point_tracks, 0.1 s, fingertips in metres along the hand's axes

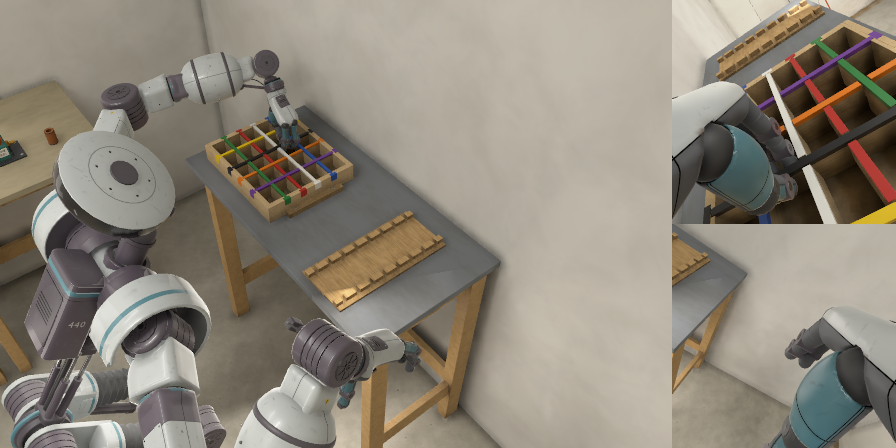R 72 288 1209, 2 70 72, 81 -43 40, 119, tips 21 -14 152, 30 130 154, 6 130 155. L -164 -258 2082, 1 74 67, -59 -54 60, 3, tips 21 -47 153, 32 -70 155, 8 -70 154. Base. Camera 1366, -2 -70 -72
0: (375.4, 341.6, 1.123)
1: (343.9, 398.5, 1.181)
2: (402.5, 358.8, 1.237)
3 thumb: (0.021, -0.014, 0.152)
4 index: (0.030, 0.130, 0.154)
5 middle: (0.006, 0.130, 0.155)
10: (281.3, 110.1, 2.002)
11: (281.8, 140.6, 2.089)
12: (285.7, 143.9, 2.075)
13 thumb: (0.021, -0.047, 0.153)
14 index: (0.032, -0.070, 0.155)
15 middle: (0.008, -0.070, 0.154)
base: (0.000, 0.000, 0.000)

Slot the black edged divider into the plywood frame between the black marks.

0: (375.5, 341.6, 1.123)
1: (343.9, 398.5, 1.181)
2: (402.6, 358.8, 1.237)
10: (281.4, 110.1, 2.002)
11: (282.1, 140.8, 2.088)
12: (285.5, 143.7, 2.076)
13 thumb: (0.021, -0.046, 0.153)
14 index: (0.032, -0.069, 0.155)
15 middle: (0.008, -0.069, 0.154)
